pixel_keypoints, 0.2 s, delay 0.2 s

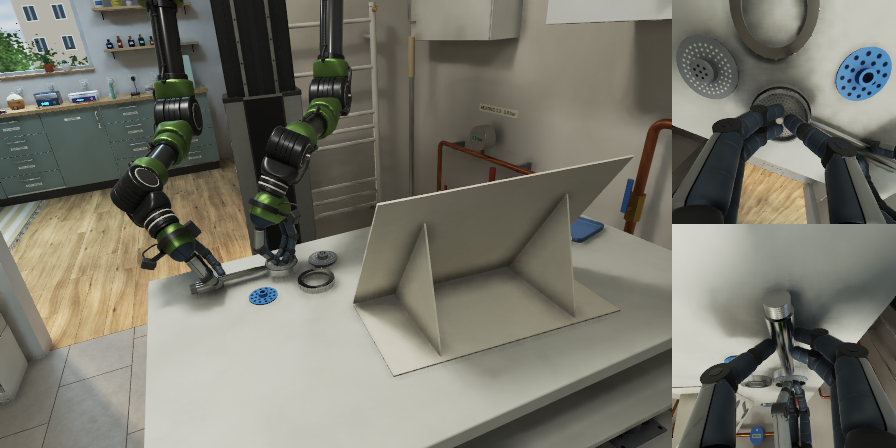R -250 114 873, 51 69 52, -37 -37 85, 16, tips 0 -17 145, 12 17 146, -12 14 145. L -124 71 909, 10 89 45, -72 38 -59, 0, tips 0 8 145, 12 -8 147, -12 -7 146. Base. Camera 480, -8 -90 -43

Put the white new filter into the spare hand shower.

R340522500381584508379576493t500513495i500485494m500492498 L433475502439552501446547501t500499500i500500500m500499500 B500500500
